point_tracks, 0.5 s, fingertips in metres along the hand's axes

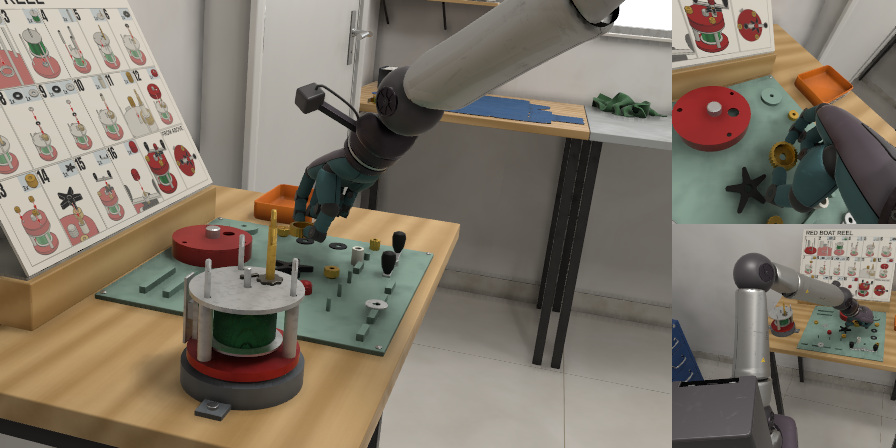R -42 14 983, -37 91 18, -29 -31 91, 18, tips 17 24 107, 17 68 108, 6 45 63, -10 41 57, -22 42 51. Base. Camera 339, 8 -95 -29
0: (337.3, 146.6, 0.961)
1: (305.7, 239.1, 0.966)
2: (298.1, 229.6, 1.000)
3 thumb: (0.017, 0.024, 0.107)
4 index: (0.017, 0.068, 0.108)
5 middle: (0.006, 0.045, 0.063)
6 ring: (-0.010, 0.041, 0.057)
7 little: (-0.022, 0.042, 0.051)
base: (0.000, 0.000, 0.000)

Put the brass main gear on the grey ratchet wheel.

0: (336.0, 103.7, 0.828)
1: (296.6, 208.6, 0.842)
2: (292.7, 202.7, 0.863)
3 thumb: (0.017, 0.027, 0.105)
4 index: (0.018, 0.064, 0.106)
6 ring: (-0.010, 0.042, 0.056)
7 little: (-0.022, 0.042, 0.050)
